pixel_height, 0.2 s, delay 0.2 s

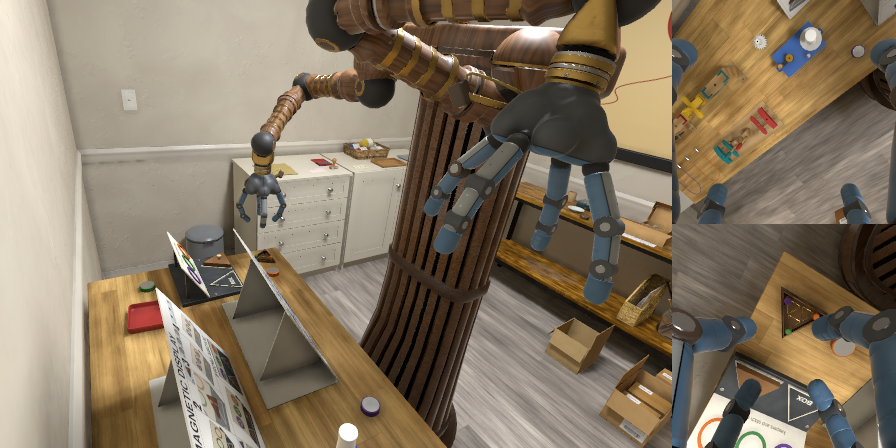R -221 599 1263, -2 100 4, 27 5 -96, 78, tips 0 -48 179, 49 0 179, 0 49 179, -48 0 179. L 222 189 400, -18 98 -11, -56 -1 83, 195, tips 0 110 179, 110 0 179, 0 -110 179, -110 0 179. Base. Camera 772, 4 43 90, 100 -10 0

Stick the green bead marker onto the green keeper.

R260233106501504504500t500500500i500500500m500501500r499500500 L500239582500500500500 B500500500
